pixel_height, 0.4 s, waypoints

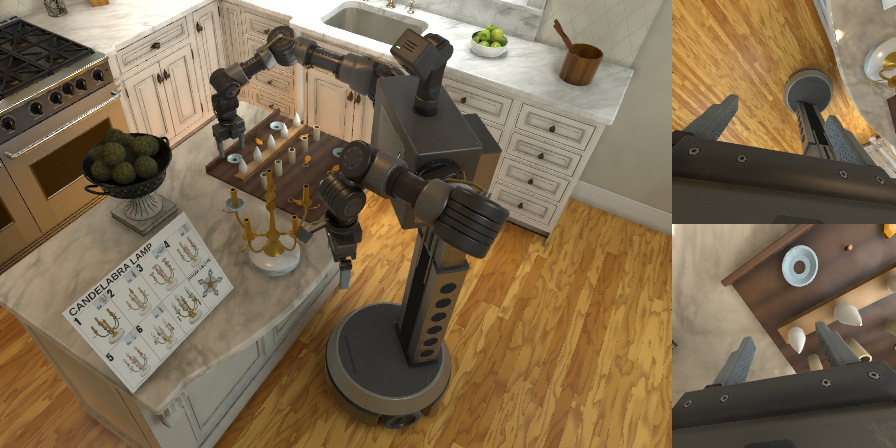R -343 1215 1522, 0 100 0, 75 0 66, 77. L 38 900 733, 0 100 0, -21 0 98, 110. Base. Camera 1341, 3 73 69, 100 -4 0

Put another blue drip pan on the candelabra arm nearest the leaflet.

R232149061500490500500 L337262441 B500500500
